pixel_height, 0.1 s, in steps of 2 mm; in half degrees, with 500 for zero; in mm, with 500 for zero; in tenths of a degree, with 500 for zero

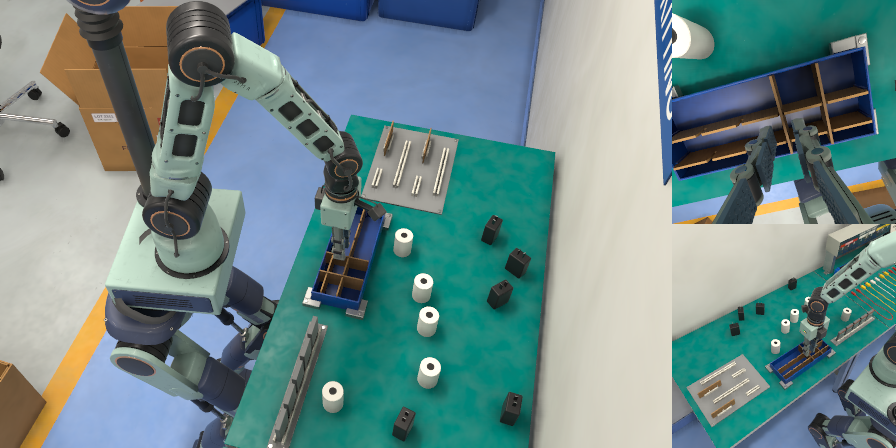R 7 1124 824, 0 100 0, -26 0 -97, 22. Base. Camera 2000, 0 79 62, 100 0 0

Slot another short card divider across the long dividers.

R345230445500487501500 B500500500
